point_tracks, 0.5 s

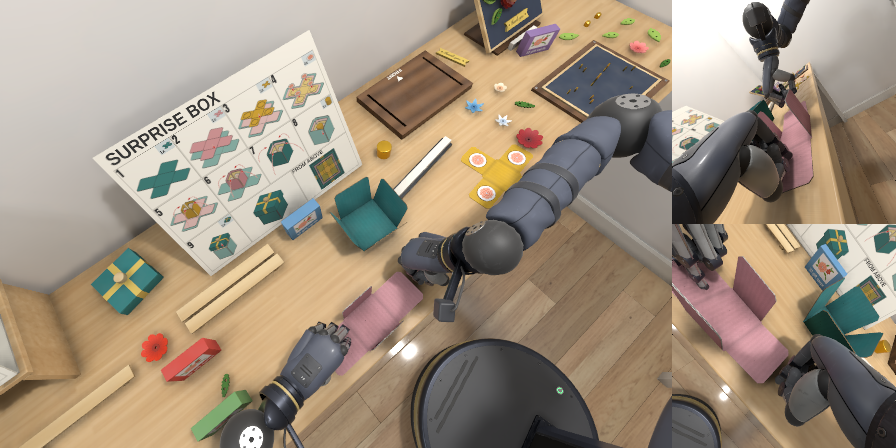R 168 109 637, 26 54 80, -79 -36 50, 0, tips 21 44 80, 17 49 125, 6 44 75, -10 40 66, -22 39 59. L 17 222 606, 38 -1 93, -53 82 22, 0, tips 21 -44 81, 17 -50 125, 6 -43 75, -10 -40 66, -23 -39 60. Base. Camera 653, -6 -41 -91
0: (417.2, 249.9, 0.541)
1: (425.6, 281.1, 0.632)
2: (416.2, 276.5, 0.642)
3: (0.021, 0.044, 0.080)
4: (0.017, 0.049, 0.125)
5: (0.006, 0.044, 0.075)
6: (-0.010, 0.040, 0.066)
7: (-0.022, 0.039, 0.059)
10: (316.2, 369.2, 0.495)
11: (341.1, 345.9, 0.608)
12: (346.8, 338.0, 0.604)
13: (0.021, -0.044, 0.081)
14: (0.017, -0.050, 0.125)
15: (0.006, -0.043, 0.075)
16: (-0.010, -0.040, 0.066)
17: (-0.023, -0.039, 0.060)
base: (0.000, 0.000, 0.000)

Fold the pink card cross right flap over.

0: (415.6, 250.6, 0.544)
1: (424.2, 281.6, 0.636)
2: (414.9, 277.0, 0.646)
3: (0.021, 0.045, 0.080)
4: (0.017, 0.047, 0.125)
5: (0.006, 0.043, 0.075)
10: (318.1, 367.9, 0.503)
11: (342.3, 345.8, 0.616)
12: (348.0, 337.9, 0.612)
13: (0.021, -0.045, 0.081)
14: (0.015, -0.056, 0.126)
15: (0.006, -0.043, 0.074)
17: (-0.022, -0.038, 0.060)
base: (0.000, 0.000, -0.001)
